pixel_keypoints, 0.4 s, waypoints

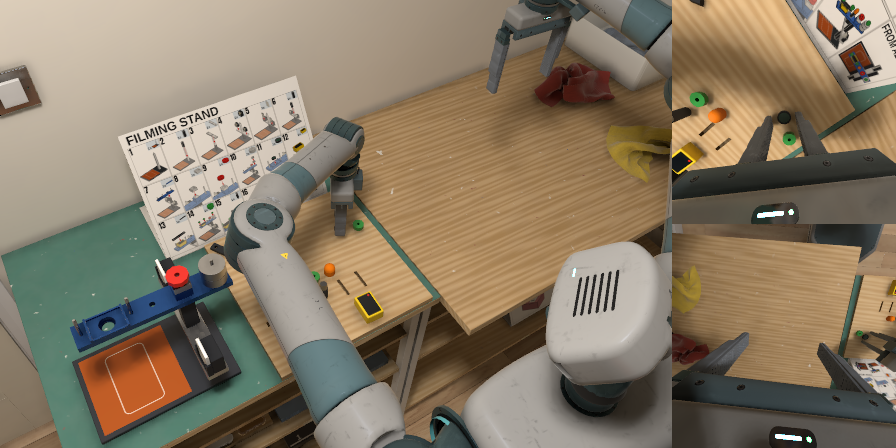R 386 -309 1284, -2 65 76, -90 33 -30, 128. L 9 -4 1414, -2 64 76, -1 -77 64, 42. Camera 1123, 2 -64 -76

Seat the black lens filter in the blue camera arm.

R696204500709267500652294500 L504448507503486506503516506
